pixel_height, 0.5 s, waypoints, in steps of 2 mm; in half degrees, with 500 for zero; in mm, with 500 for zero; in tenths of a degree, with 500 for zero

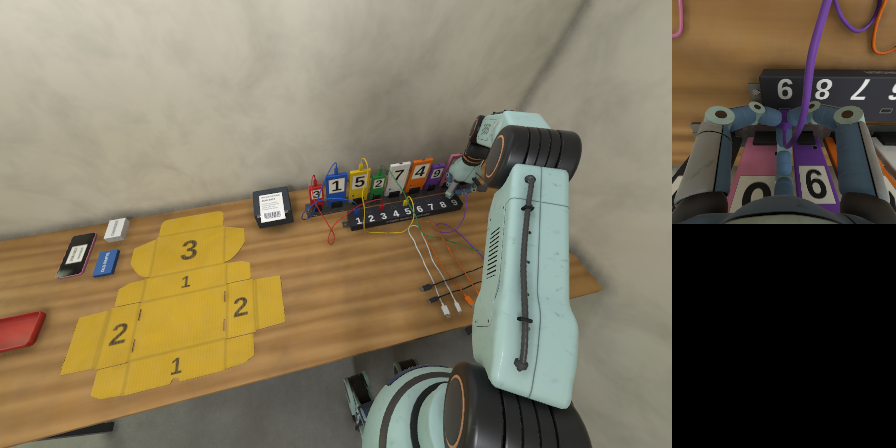R 414 677 614, 0 100 0, -96 0 28, 8, tips 0 -12 132, 11 6 132, -10 6 133. Base. Camera 1509, 0 82 58, 100 0 0

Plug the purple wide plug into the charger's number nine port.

R451194412500500500501t500519484i475485474m524486475 B500500500
